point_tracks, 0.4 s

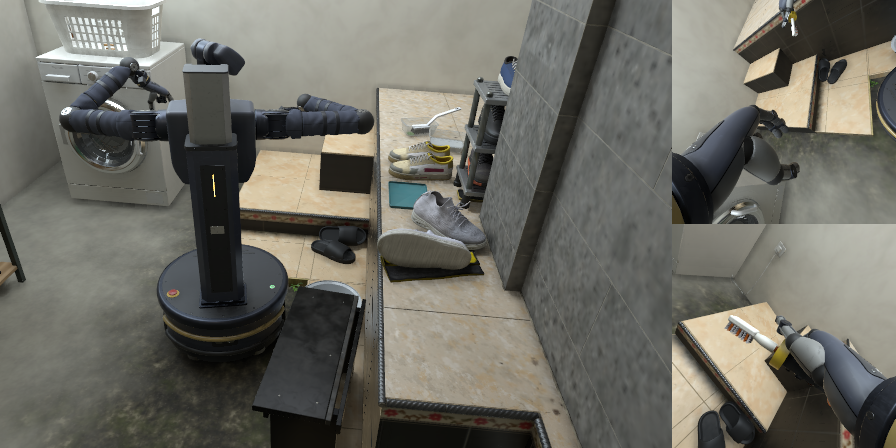R -165 -429 2291, 3 74 67, -28 -64 71, 0, tips 66 96 78, 21 46 90, 5 41 84, -11 40 79, -29 45 71. L -744 -479 2124, -11 82 56, -84 22 -49, 50, tips 15 -14 124, 23 -79 125, 6 -79 125, -10 -40 66, -22 -39 60. Base. Camera 1564, 6 -85 -53
0: (296.8, 106.4, 2.210)
1: (299.5, 130.9, 2.283)
2: (298.5, 128.7, 2.298)
3: (0.066, 0.096, 0.078)
4: (0.021, 0.046, 0.090)
5: (0.005, 0.041, 0.084)
6: (-0.011, 0.040, 0.079)
7: (-0.029, 0.045, 0.071)
10: (158.2, 83.1, 2.057)
11: (152.3, 111.5, 2.107)
12: (168.9, 109.7, 2.141)
13: (0.015, -0.014, 0.124)
14: (0.023, -0.079, 0.125)
15: (0.006, -0.079, 0.125)
16: (-0.010, -0.040, 0.066)
17: (-0.022, -0.039, 0.060)
base: (0.000, 0.000, 0.000)

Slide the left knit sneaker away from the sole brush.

0: (319.3, 100.8, 2.180)
1: (327.1, 123.6, 2.260)
2: (327.4, 120.9, 2.273)
3: (0.064, 0.095, 0.080)
4: (0.021, 0.045, 0.084)
5: (0.005, 0.040, 0.077)
6: (-0.011, 0.040, 0.074)
7: (-0.029, 0.045, 0.070)
10: (155.4, 77.4, 2.061)
11: (151.6, 107.5, 2.097)
12: (164.4, 103.8, 2.150)
13: (0.015, -0.015, 0.124)
17: (-0.021, -0.039, 0.059)
